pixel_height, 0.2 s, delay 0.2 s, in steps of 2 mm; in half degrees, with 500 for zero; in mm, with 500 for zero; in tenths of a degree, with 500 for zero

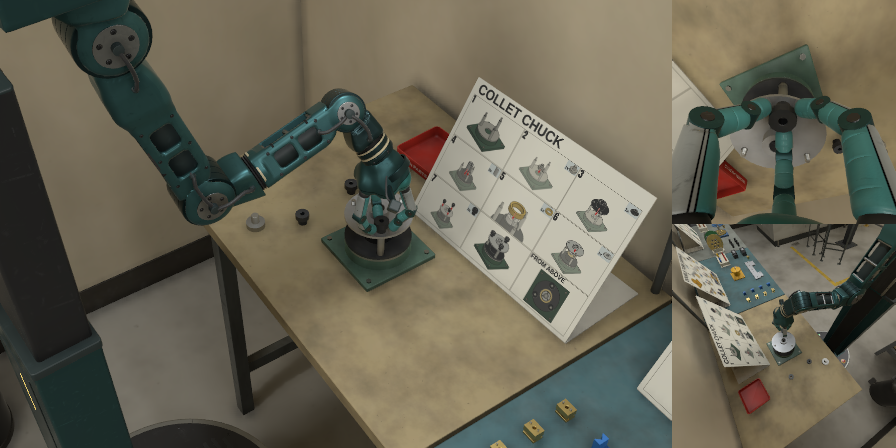R 66 1132 1161, 0 100 1, -94 0 34, 27, tips 0 -23 152, 18 11 153, -19 11 152. Base. Camera 2101, -1 70 71, 100 1 0

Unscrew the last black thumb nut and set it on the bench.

R380220485500593500503t500499500i502501499m499501500 B500500500
